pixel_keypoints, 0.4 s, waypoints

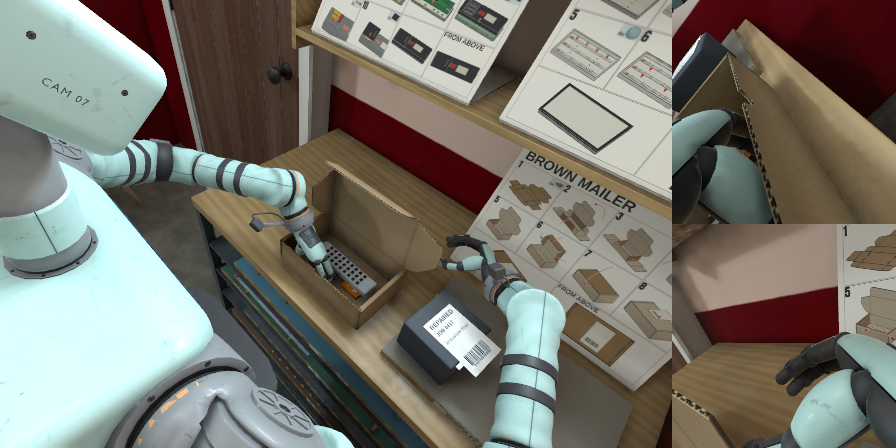R 215 53 721, -79 -11 61, 55 -57 61, 50, tips 13 8 104, 17 71 105, 3 70 105. L -52 108 819, -4 71 71, -72 -51 47, 51, tips 13 -7 104, 18 -70 105, 3 -71 105. Base. Camera 1536, 7 -69 -72

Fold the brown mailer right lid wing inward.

R672555503600558501614522505t500500501i500500500m500500500 L476521509466563506486587510t500499500i500500500m500500500 B500500500
